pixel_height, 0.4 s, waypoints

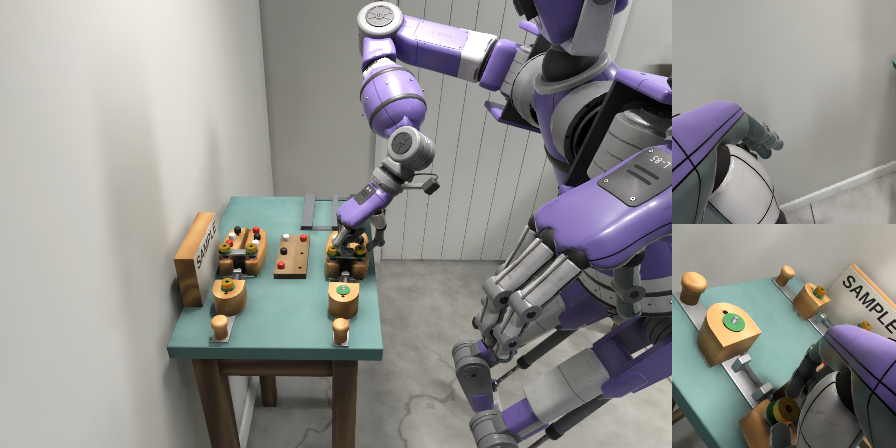R 47 519 740, 1 100 1, -93 1 -36, 13, tips 17 27 107, 18 67 107, 6 43 74, -10 40 66. L 172 242 265, 1 100 0, 99 -1 17, 96, tips 15 12 123, 21 -106 124, 4 -106 125, -13 -107 122. Base. Camera 573, 0 52 85, 100 0 0

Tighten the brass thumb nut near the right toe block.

R357252055499413500501t500499500i500500500m500500500r500500500 L559311332500500500500 B500500500
